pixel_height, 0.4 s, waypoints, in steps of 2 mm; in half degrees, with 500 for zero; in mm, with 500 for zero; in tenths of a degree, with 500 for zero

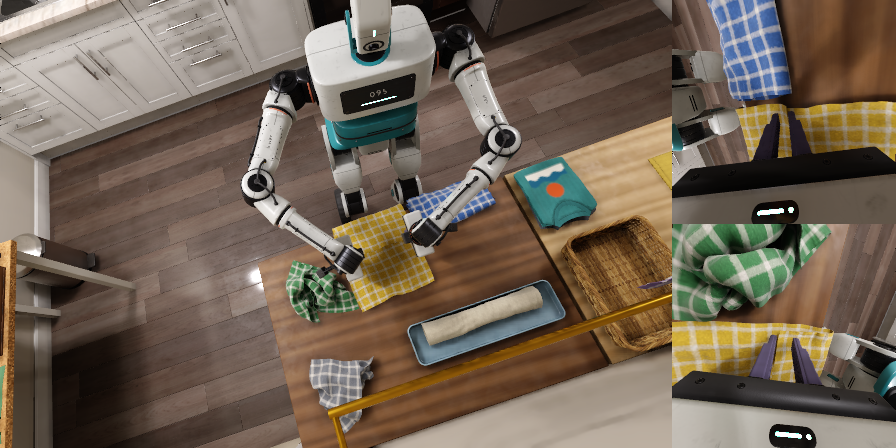R -119 1147 307, -9 95 29, -30 -31 90, 29. L 85 1147 371, -10 95 29, 29 31 -91, 17. Base. Camera 1976, -13 93 34, 99 14 0

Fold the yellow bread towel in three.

R352267425479500493507 L414244425479500493519 B500500500
